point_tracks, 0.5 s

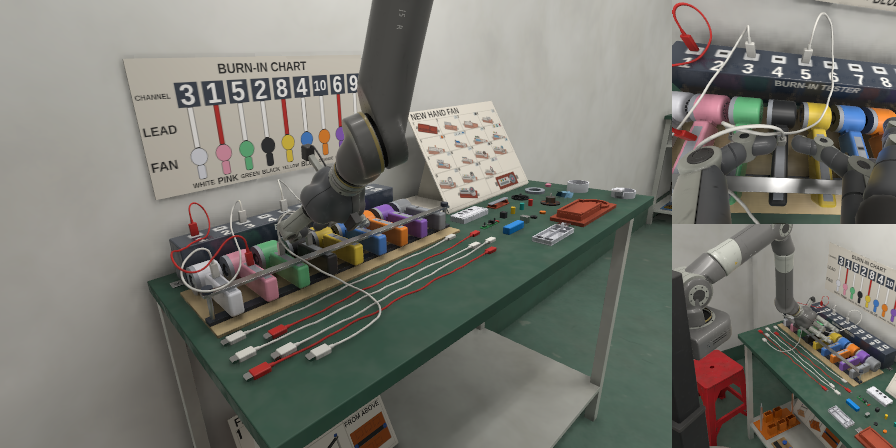R -52 13 758, -38 46 80, 78 -31 54, 17, tips 0 -21 158, 30 124 157, 0 19 160, -30 121 160. Base. Camera 341, -7 -94 -33
0: (331.2, 198.1, 0.662)
1: (300.5, 232.5, 0.748)
2: (316.2, 226.4, 0.768)
3: (0.000, -0.021, 0.158)
4: (0.030, 0.124, 0.157)
5: (0.000, 0.019, 0.160)
6: (-0.030, 0.121, 0.160)
base: (0.000, 0.000, 0.000)

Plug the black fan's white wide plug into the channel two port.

0: (339.6, 185.5, 0.630)
1: (304.4, 224.1, 0.713)
2: (325.3, 216.8, 0.739)
3: (0.000, -0.030, 0.158)
5: (0.000, 0.028, 0.160)
6: (-0.030, 0.125, 0.156)
